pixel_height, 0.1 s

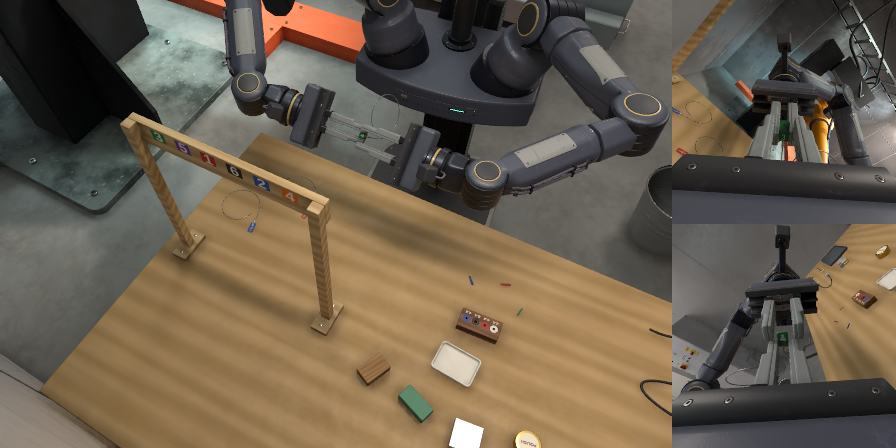R 22 721 678, 92 14 -37, -35 70 -62, 11. L 32 708 655, -86 0 50, 36 -71 61, 22. Camera 979, -3 83 55, 100 3 0

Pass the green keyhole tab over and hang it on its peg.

R359133259500501501489 L366137272500500500500
